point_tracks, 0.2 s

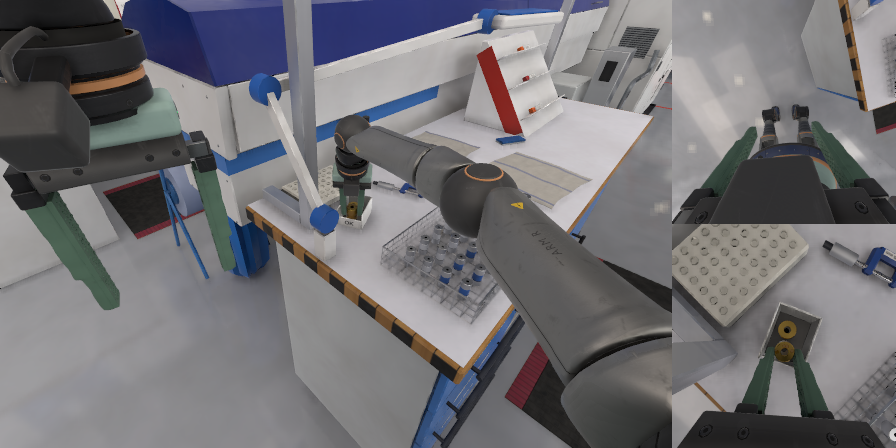R 38 -35 782, 3 57 82, 100 5 -8, 26. L -138 40 269, 0 79 61, 89 -28 37, 80. Camera 492, 0 -79 -61
0: (351.4, 174.1, 0.683)
1: (341.3, 208.2, 0.783)
2: (360.6, 209.2, 0.780)
10: (105.9, 131.8, 0.195)
11: (229.1, 252.2, 0.287)
12: (99.0, 293.1, 0.250)

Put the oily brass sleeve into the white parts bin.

0: (351.3, 178.3, 0.691)
1: (346.6, 211.7, 0.790)
2: (355.0, 212.1, 0.789)
10: (105.7, 131.7, 0.195)
11: (229.1, 252.1, 0.287)
12: (98.9, 293.2, 0.250)
